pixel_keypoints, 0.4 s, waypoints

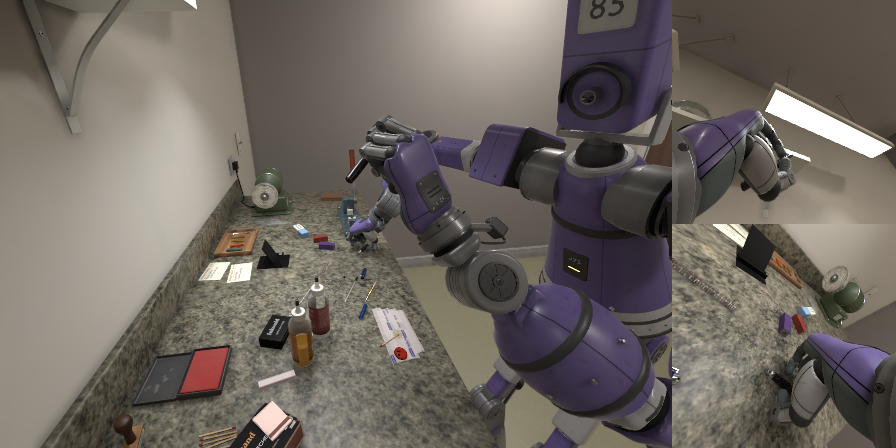R 92 86 1025, 15 82 56, -84 -19 51, 14, tips 17 27 106, 17 68 108, 6 43 74, -10 40 66. L 44 -106 417, -60 -45 66, 18 73 66, 0, tips 20 -37 106, 19 -53 107, 6 -45 63, -11 -44 56. Camera 503, -4 -91 -41

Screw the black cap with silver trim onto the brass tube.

R522494502532541499521536504t500499500m500500500r500500500 L604427500t498494498i502508493m500500499r500500499
